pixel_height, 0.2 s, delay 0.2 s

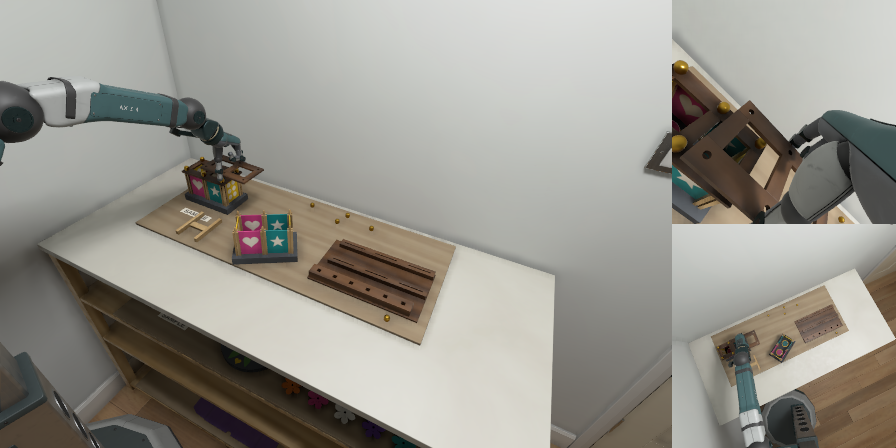R -286 565 972, 8 100 -4, 47 0 88, 64, tips 16 -7 124, 15 99 125, 6 44 67. Base. Camera 724, 3 62 79, 100 -4 0

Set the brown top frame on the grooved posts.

R232168160500500500485t500505501i500495501m500500501 B467500517
